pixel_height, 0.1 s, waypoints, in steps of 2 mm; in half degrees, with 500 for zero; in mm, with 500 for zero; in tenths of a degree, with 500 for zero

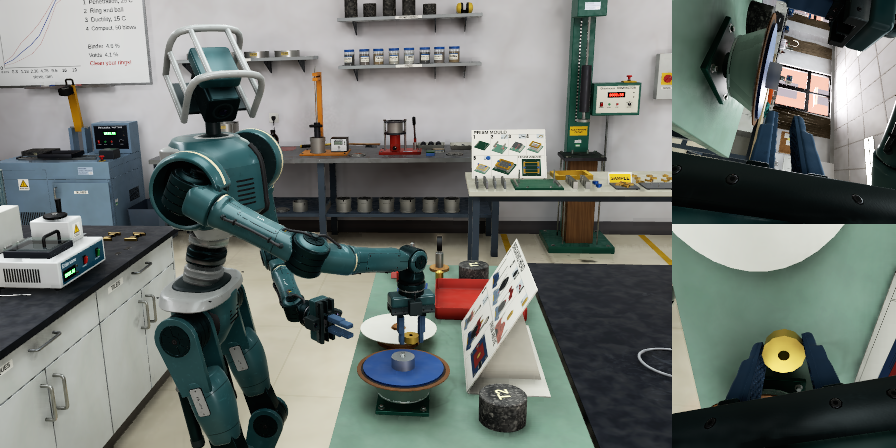R 167 715 1598, -1 100 0, 99 1 17, 38. L 7 676 1567, 66 0 -75, 0 -100 0, 15. Base. Camera 1564, -1 25 97, 100 3 0

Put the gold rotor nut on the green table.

R410343414501505500462 L347329445500501500500 B500500500
